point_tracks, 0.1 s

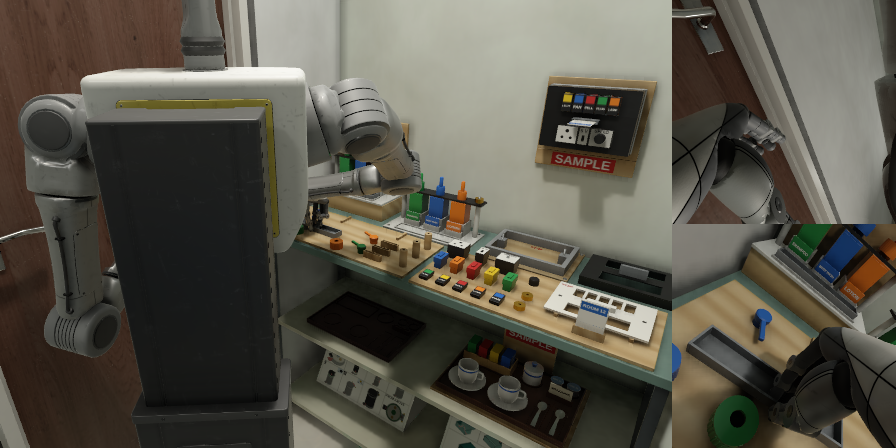R -74 6 1484, 1 92 39, 62 -31 72, 1, tips 17 40 135, 26 58 135, 7 57 136, -11 44 72. L -530 -182 874, -32 -71 -63, 93 -35 -8, 104, tips 9 10 133, 25 -112 135, 6 -113 135, -11 -113 131. Base. Camera 612, 0 -92 -39
0: (311.4, 190.0, 1.437)
1: (310.2, 225.9, 1.476)
2: (314.4, 223.9, 1.492)
3: (0.017, 0.040, 0.135)
4: (0.026, 0.058, 0.135)
5: (0.007, 0.057, 0.136)
6: (-0.011, 0.044, 0.072)
10: (100.3, 176.6, 0.950)
11: (88.6, 116.7, 0.869)
12: (32.0, 140.1, 0.880)
13: (0.009, 0.010, 0.133)
14: (0.025, -0.112, 0.135)
15: (0.006, -0.113, 0.135)
16: (-0.011, -0.113, 0.131)
base: (0.000, 0.000, 0.000)

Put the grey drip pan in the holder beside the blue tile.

0: (311.3, 190.1, 1.437)
1: (310.2, 225.9, 1.476)
2: (314.2, 224.0, 1.491)
3: (0.017, 0.047, 0.132)
4: (0.025, 0.056, 0.134)
5: (0.006, 0.053, 0.134)
6: (-0.011, 0.044, 0.071)
10: (100.2, 176.6, 0.950)
11: (88.6, 116.7, 0.869)
12: (31.9, 140.1, 0.880)
